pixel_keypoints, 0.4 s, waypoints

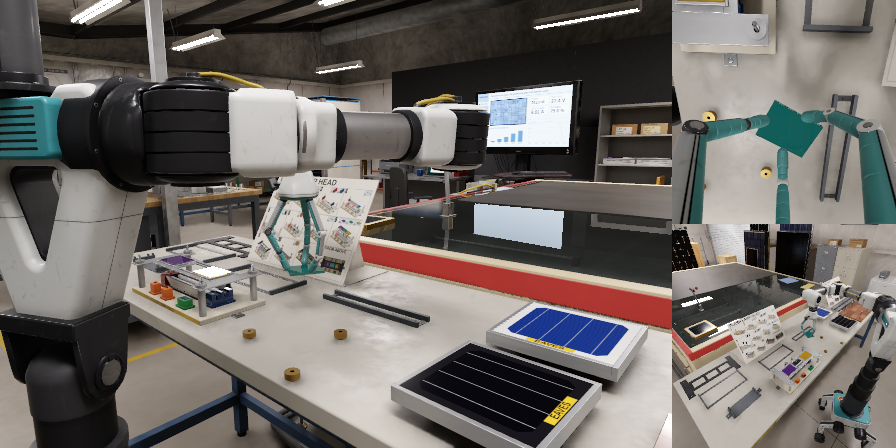R -76 88 994, 2 98 18, 95 -7 29, 50, tips 0 -29 198, 30 15 199, -29 14 199. Base. Camera 374, -2 -98 -18

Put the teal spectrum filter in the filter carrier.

R403453557395530572417532539t500503499i489496498m511496498 B500500500
